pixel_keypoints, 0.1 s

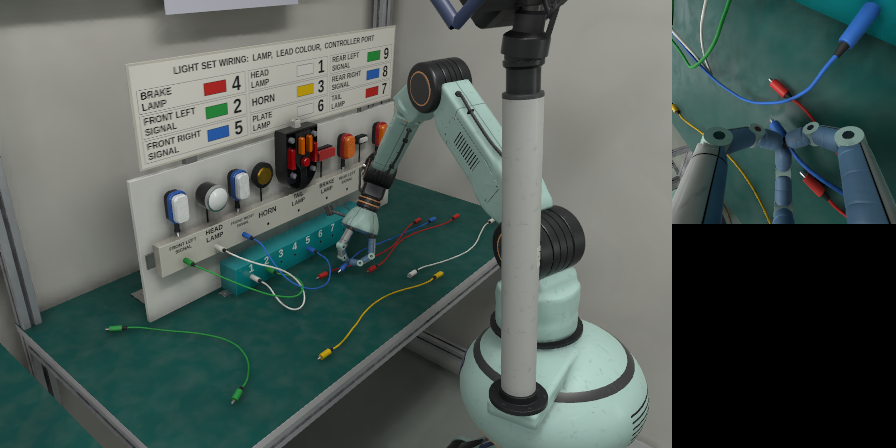R 27 102 1461, -34 94 3, 53 17 83, 6, tips 0 -11 130, 10 5 131, -9 5 131. Base. Camera 774, 2 -90 -44

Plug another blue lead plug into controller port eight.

R528487499509550503512552499t500501500i495498497m505498497 B500500500
